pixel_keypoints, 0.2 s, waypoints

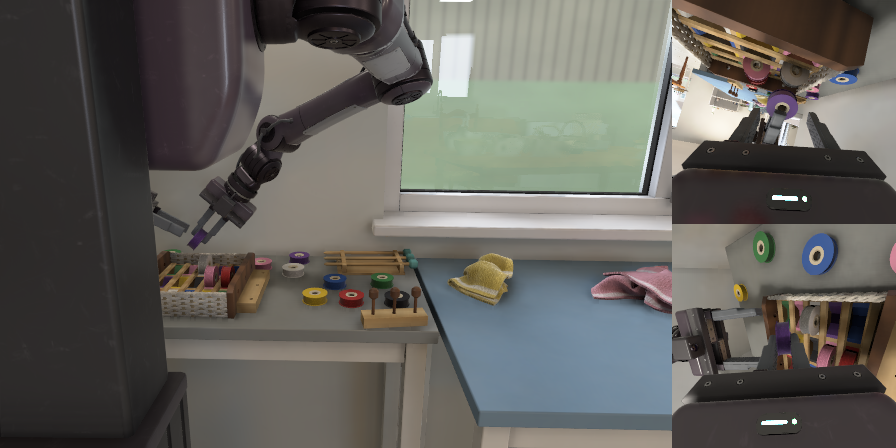R -293 22 1021, -66 72 22, 75 64 16, 17. L -340 10 1020, 87 46 19, -17 -10 98, 68. Camera 411, 1 -96 -27

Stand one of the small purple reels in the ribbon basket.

R397449496364509502372516499 L284456506335500506327509507
